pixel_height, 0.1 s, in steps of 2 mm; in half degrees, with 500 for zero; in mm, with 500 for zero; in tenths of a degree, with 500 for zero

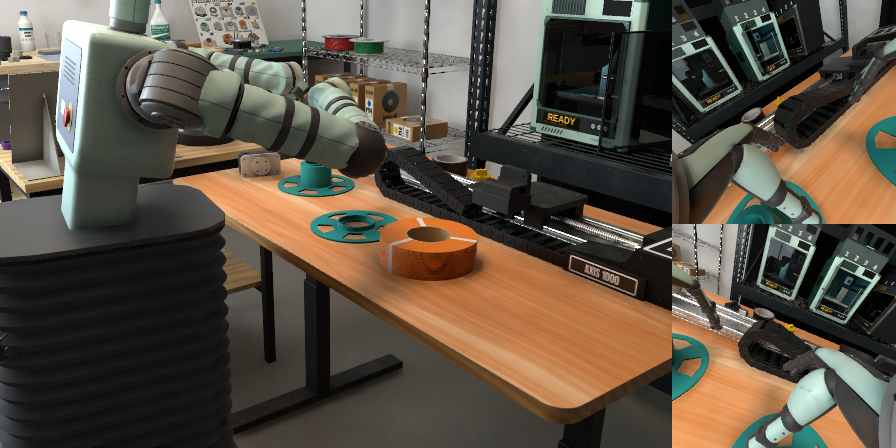R 51 408 1531, -13 92 36, 93 -1 37, 81, tips 13 -10 103, 17 87 105, 3 90 105. L -4 410 1673, 14 93 -35, -93 -1 -37, 81, tips 13 11 103, 17 -87 105, 3 -90 105. Base. Camera 1273, 0 34 94, 100 0 0

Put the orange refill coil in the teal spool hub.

R367167431499502501500t500500500i500502500m500500500 L344151430500503499500t500500500i500498500m500500500 B500500500
